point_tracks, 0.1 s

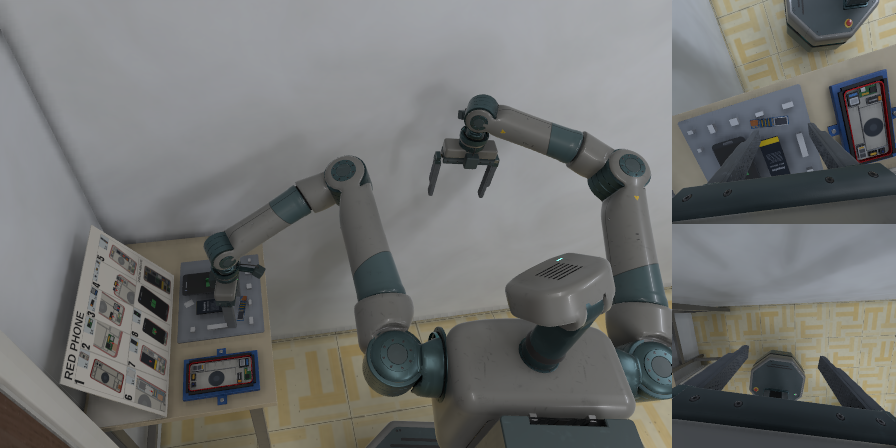R 331 -91 1329, -4 65 76, 100 4 2, 128. L -281 232 1328, -5 65 75, 1 76 -65, 88. Base. Camera 1225, 4 -65 -76
0: (465.8, 157.2, 1.238)
1: (428.3, 188.9, 1.328)
2: (481.7, 191.1, 1.331)
10: (228.0, 282.8, 1.238)
11: (230.7, 324.8, 1.293)
12: (235.5, 290.6, 1.364)
base: (0.000, 0.000, 0.000)

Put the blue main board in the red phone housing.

0: (465.6, 157.2, 1.238)
1: (428.2, 188.9, 1.328)
2: (481.5, 191.1, 1.331)
10: (234.9, 277.2, 1.264)
11: (237.0, 318.3, 1.320)
12: (242.3, 284.9, 1.390)
